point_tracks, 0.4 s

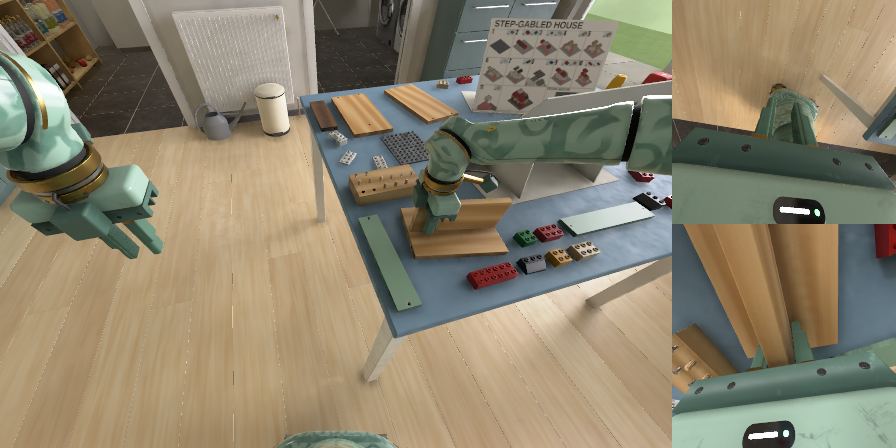R 209 0 584, 6 63 78, 7 77 -63, 22. L -280 33 365, 0 64 77, 97 -20 16, 22. Base. Head 0 50. Camera 481, 0 -64 -77
0: (438.8, 184.4, 0.491)
1: (422.9, 216.3, 0.597)
2: (428.2, 230.2, 0.571)
10: (75.6, 182.4, 0.272)
11: (157.3, 242.4, 0.368)
12: (125.5, 248.6, 0.362)
base: (0.000, 0.000, 0.000)
head: (-0.001, 0.874)

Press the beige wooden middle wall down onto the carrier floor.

0: (493.1, 179.8, 0.490)
1: (461.6, 213.3, 0.595)
2: (468.8, 227.0, 0.569)
10: (74.5, 182.5, 0.271)
11: (156.8, 242.6, 0.367)
12: (124.9, 248.8, 0.360)
